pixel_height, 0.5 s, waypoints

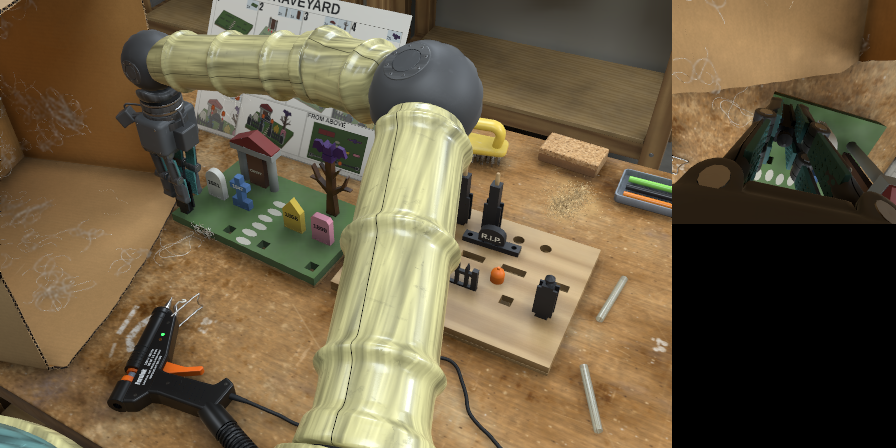R -288 705 916, 0 100 0, 56 0 83, 15. Base. Camera 782, -3 66 75, 100 4 0

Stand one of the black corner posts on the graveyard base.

R181188069500500500493
